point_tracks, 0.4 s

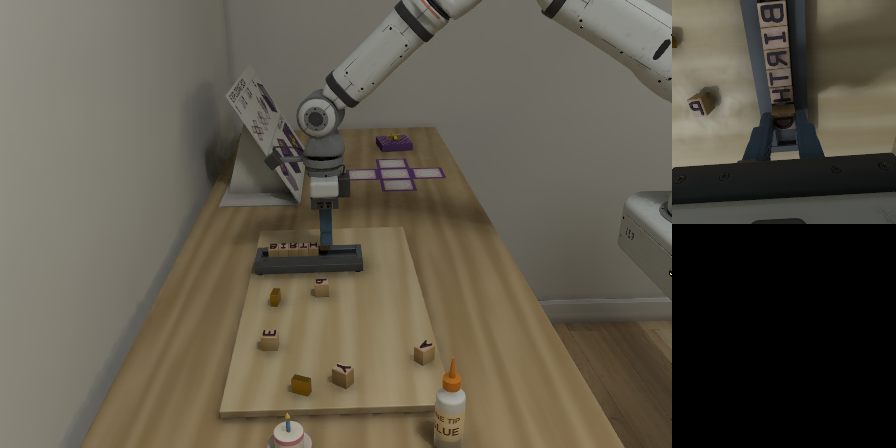R -17 20 1120, 3 91 40, -2 -40 91, 23. Base. Camera 543, -2 -92 -40
0: (322.7, 171.3, 1.071)
1: (325.6, 239.1, 1.100)
2: (325.4, 229.2, 1.139)
base: (0.000, 0.000, 0.000)

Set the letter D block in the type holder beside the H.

0: (322.0, 177.1, 1.075)
1: (324.8, 243.4, 1.108)
2: (324.7, 235.6, 1.139)
